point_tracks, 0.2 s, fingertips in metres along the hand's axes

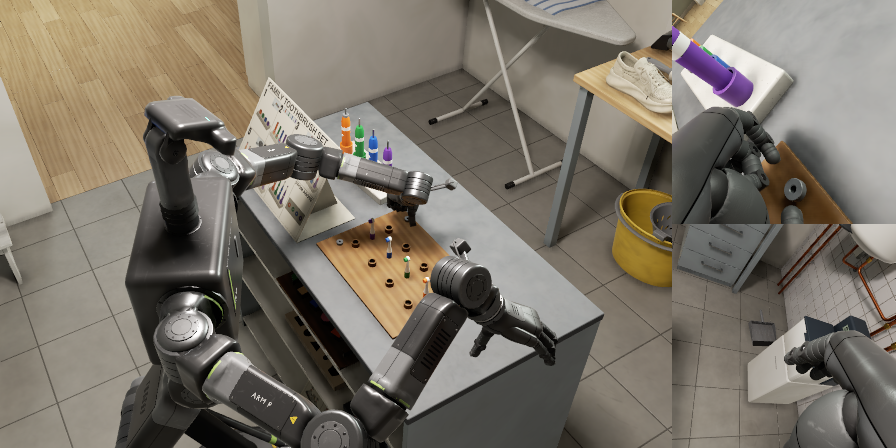R 298 215 1240, 3 73 68, 100 -5 1, 96, tips 15 -12 123, 21 106 124, 4 106 125, -13 107 122, -28 104 102. L 201 -21 2040, 3 73 68, 24 66 -71, 24, tips 17 -20 107, 16 -74 108, 7 -43 74, -10 -40 66, -21 -39 59. Base. Camera 1398, -3 -73 -68
0: (518.8, 302.2, 1.159)
1: (475.1, 350.1, 1.239)
2: (542.3, 346.5, 1.241)
3 thumb: (0.015, -0.012, 0.123)
4 index: (0.021, 0.106, 0.124)
5 middle: (0.004, 0.106, 0.125)
6 ring: (-0.013, 0.107, 0.122)
7 little: (-0.028, 0.104, 0.102)
10: (407.8, 183.0, 1.958)
11: (408.5, 220.7, 2.024)
12: (403.6, 210.6, 2.055)
13 thumb: (0.017, -0.020, 0.107)
14 index: (0.016, -0.074, 0.108)
15 middle: (0.007, -0.043, 0.074)
16 ring: (-0.010, -0.040, 0.066)
17 little: (-0.021, -0.039, 0.059)
base: (0.000, 0.000, 0.000)

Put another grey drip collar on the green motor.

0: (518.9, 302.3, 1.159)
1: (475.2, 350.1, 1.239)
2: (542.4, 346.5, 1.241)
10: (407.0, 187.2, 1.968)
11: (407.3, 223.6, 2.037)
12: (403.3, 215.3, 2.063)
13 thumb: (0.017, -0.026, 0.107)
14 index: (0.016, -0.069, 0.108)
16 ring: (-0.010, -0.040, 0.065)
